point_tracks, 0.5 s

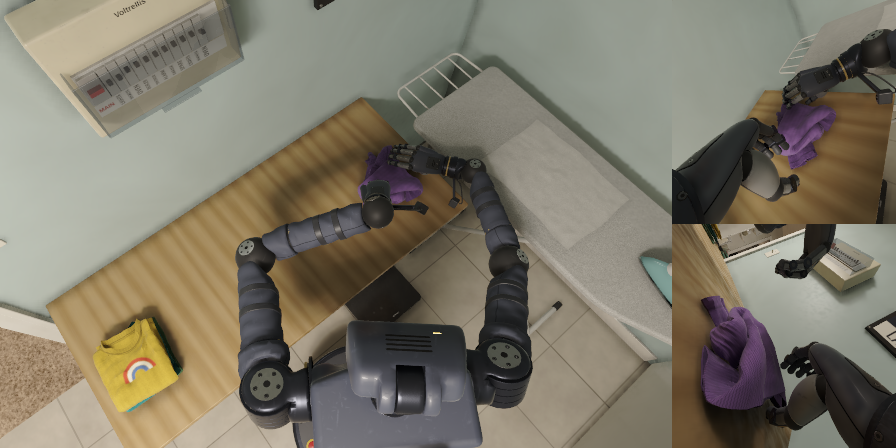R 197 -189 1398, -60 -20 78, -77 -11 -63, 60, tips 15 9 124, 21 84 125, 4 84 125, -13 85 122, -28 87 109. L 127 -49 1241, 9 38 92, 0 92 -38, 40, tips 15 -20 124, 21 -74 125, 4 -74 125, -13 -75 122, -28 -77 109. Base. Camera 1266, 0 -38 -92
0: (428.4, 165.8, 1.305)
1: (407.6, 164.4, 1.423)
2: (389.8, 159.4, 1.373)
3: (0.015, 0.009, 0.124)
4: (0.021, 0.084, 0.125)
5: (0.004, 0.084, 0.125)
6: (-0.013, 0.085, 0.122)
7: (-0.028, 0.087, 0.109)
10: (381.6, 185.0, 1.130)
11: (381.6, 215.0, 1.229)
12: (380.9, 195.3, 1.252)
13: (0.015, -0.020, 0.124)
14: (0.021, -0.074, 0.125)
15: (0.004, -0.074, 0.125)
16: (-0.013, -0.075, 0.122)
17: (-0.028, -0.077, 0.109)
base: (0.000, 0.000, 0.000)

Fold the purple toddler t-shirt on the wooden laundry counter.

0: (426.2, 167.2, 1.307)
1: (404.0, 165.2, 1.420)
2: (389.5, 161.2, 1.379)
3: (0.015, 0.017, 0.124)
4: (0.021, 0.076, 0.125)
5: (0.004, 0.076, 0.125)
6: (-0.013, 0.076, 0.122)
7: (-0.027, 0.079, 0.109)
13: (0.015, -0.019, 0.124)
